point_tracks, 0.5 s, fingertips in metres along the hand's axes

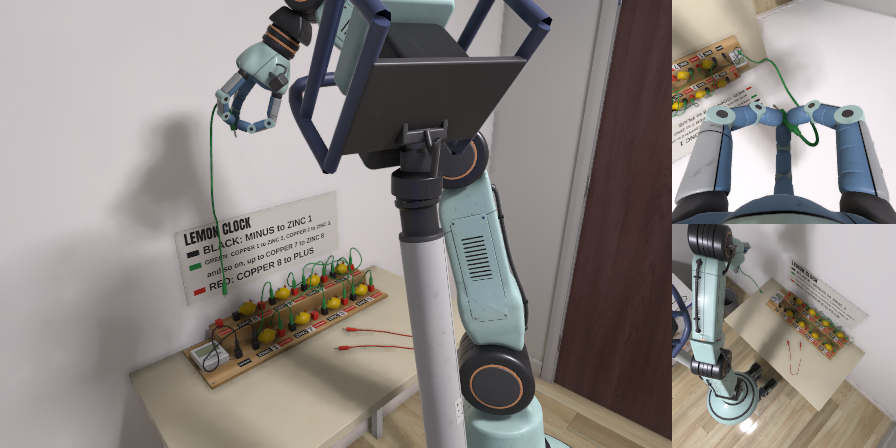R -185 -177 710, -56 77 29, -82 -55 -12, 8, tips 0 -11 132, 11 6 132, -11 6 133. Base. Camera 697, -4 -94 -34
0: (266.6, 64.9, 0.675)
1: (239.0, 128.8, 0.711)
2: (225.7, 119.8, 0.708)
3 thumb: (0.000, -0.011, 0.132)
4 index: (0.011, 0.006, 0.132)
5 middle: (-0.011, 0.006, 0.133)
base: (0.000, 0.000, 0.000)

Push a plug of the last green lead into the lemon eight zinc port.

0: (266.6, 64.9, 0.675)
1: (237.1, 127.5, 0.711)
2: (227.6, 121.0, 0.708)
3 thumb: (0.000, -0.010, 0.132)
4 index: (-0.004, 0.003, 0.120)
5 middle: (0.005, 0.003, 0.121)
